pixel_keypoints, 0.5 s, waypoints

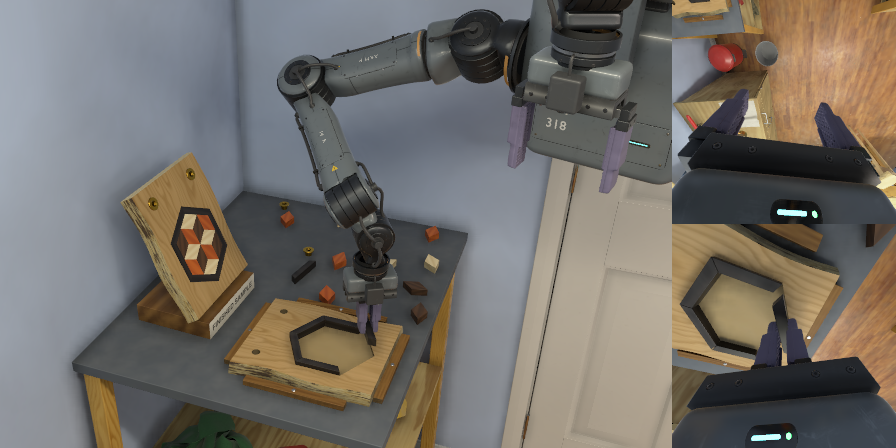R 62 194 1495, -2 86 50, 98 -7 17, 14. L 250 -64 853, -2 87 50, 83 30 -47, 94. Base. Camera 1839, 2 -86 -50

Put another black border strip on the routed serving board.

R532583509525660510535658508 L743256500 B500500500
